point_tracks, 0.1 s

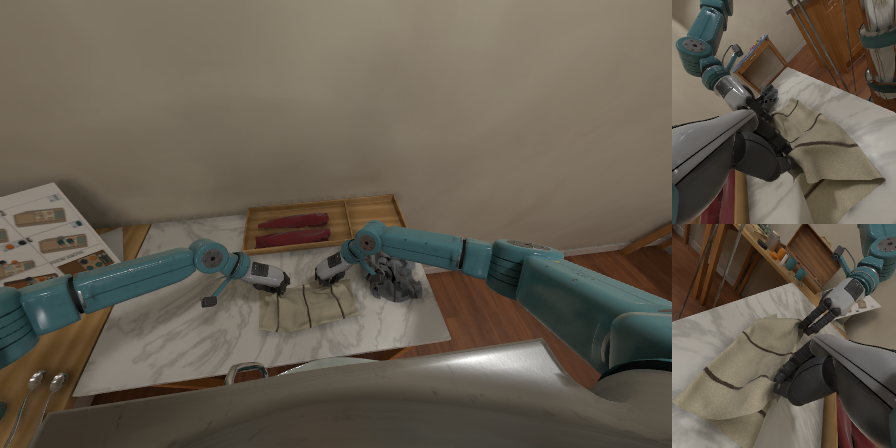R -15 174 669, 0 61 79, -99 12 -9, 0, tips 13 44 123, 19 55 124, 4 53 124. L -170 189 634, 0 61 79, -99 9 -7, 0, tips 14 -43 123, 22 -55 125, 4 -53 123. Base. Camera 1542, 0 -61 -79
0: (329.0, 262.6, 0.574)
1: (333.3, 280.8, 0.670)
2: (326.7, 281.8, 0.668)
3: (0.013, 0.044, 0.123)
4: (0.019, 0.055, 0.124)
5: (0.004, 0.053, 0.124)
10: (264.2, 271.0, 0.539)
11: (271.3, 290.1, 0.633)
12: (278.5, 289.3, 0.634)
13: (0.014, -0.043, 0.123)
14: (0.022, -0.055, 0.125)
15: (0.004, -0.053, 0.123)
base: (0.000, 0.000, 0.000)

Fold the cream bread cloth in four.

0: (329.6, 264.6, 0.557)
1: (333.9, 283.1, 0.653)
2: (327.1, 284.0, 0.651)
3: (0.019, 0.071, 0.108)
4: (0.020, 0.034, 0.114)
5: (0.005, 0.046, 0.120)
10: (264.0, 272.5, 0.534)
11: (271.2, 291.6, 0.629)
12: (278.4, 290.8, 0.630)
13: (0.019, -0.072, 0.107)
14: (0.019, -0.034, 0.115)
15: (0.005, -0.045, 0.119)
